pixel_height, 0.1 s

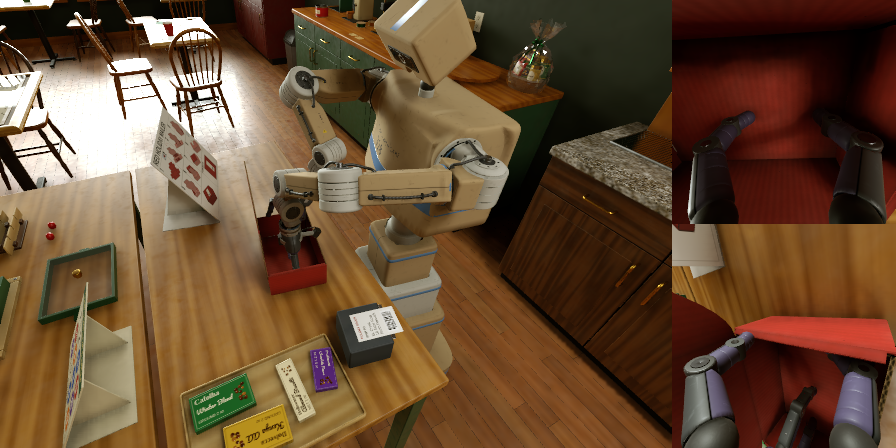R -165 751 877, -58 81 -5, 80 59 10, 68, tips 0 -42 146, 0 42 146. L -113 807 723, -1 100 1, 29 1 -96, 66, tips 0 41 146, 0 -41 147. Base. Camera 825, 1 66 75, 100 -2 0

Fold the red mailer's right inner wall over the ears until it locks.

R279217073502496501482t500506500i500489500 L293267008500500500506t500501501i500495501 B500500500
